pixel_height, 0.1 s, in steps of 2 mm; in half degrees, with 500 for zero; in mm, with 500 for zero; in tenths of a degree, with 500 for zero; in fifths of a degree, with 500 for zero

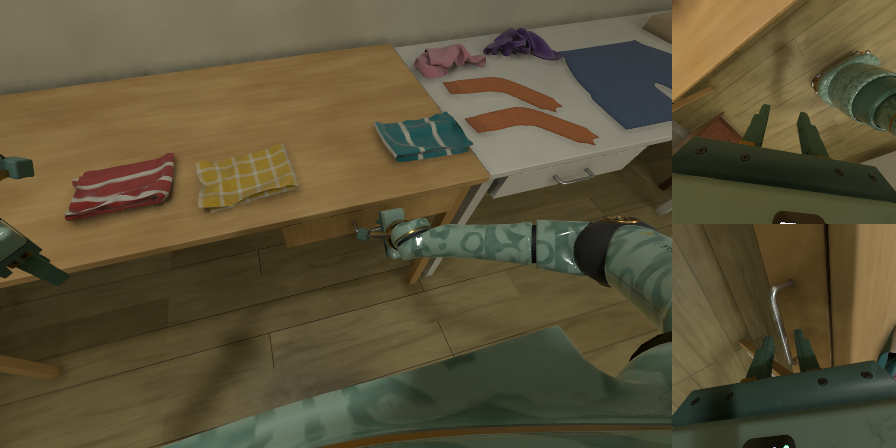R 122 656 427, -16 77 62, -19 -64 74, 29. L -433 402 189, -1 100 0, 86 0 -50, 39. Base. Head -15 56. Camera 1394, 0 83 56, 100 0 0

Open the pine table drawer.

R379227364500500500500 L045268496 B500500500
